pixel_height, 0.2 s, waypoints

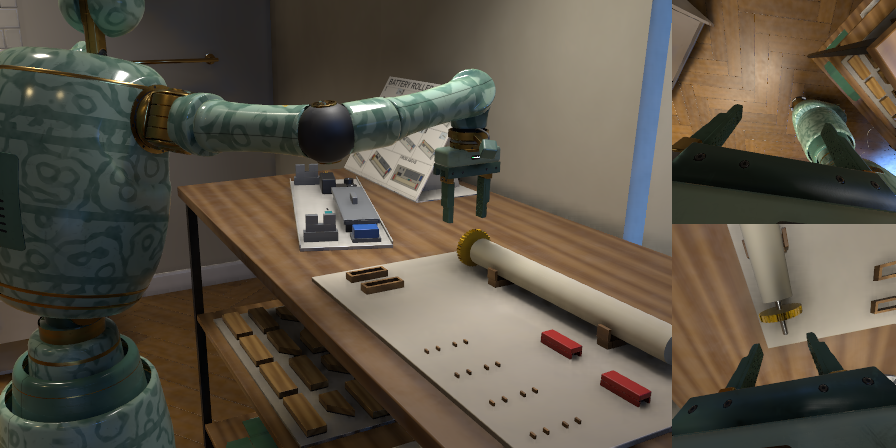R 230 345 1169, 1 100 0, -90 1 -43, 62. L -633 314 1758, 0 100 0, 81 0 -59, 110. Base. Camera 442, 0 30 95, 100 1 0

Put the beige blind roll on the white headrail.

R464212098500500500500 L095140128 B481466501
